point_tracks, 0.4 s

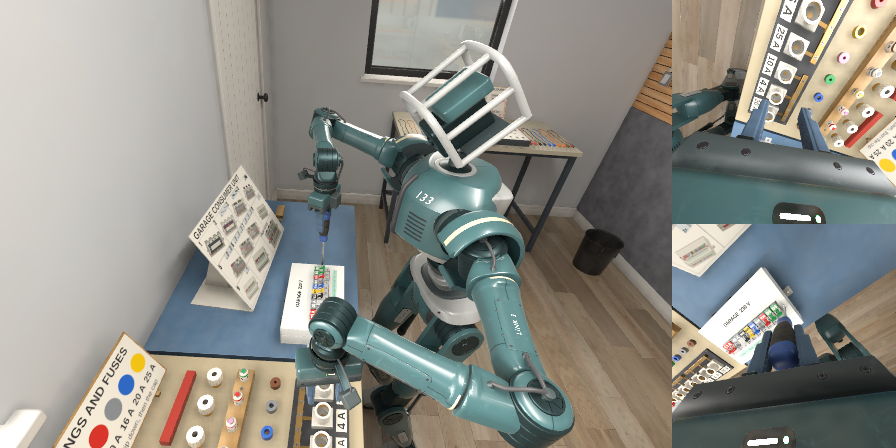R -38 2 1055, -6 82 58, 45 -49 75, 29. L -21 322 672, -8 81 58, -98 3 -17, 42. Base. Camera 847, 6 -81 -58
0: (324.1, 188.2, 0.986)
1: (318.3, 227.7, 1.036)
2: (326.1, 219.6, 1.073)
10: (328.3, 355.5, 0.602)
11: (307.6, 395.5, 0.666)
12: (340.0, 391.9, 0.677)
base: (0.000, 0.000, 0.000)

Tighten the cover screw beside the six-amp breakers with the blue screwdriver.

0: (324.1, 188.6, 0.982)
1: (323.8, 225.9, 1.044)
2: (321.1, 222.1, 1.059)
10: (328.3, 355.6, 0.603)
11: (307.6, 395.6, 0.666)
12: (340.0, 392.0, 0.677)
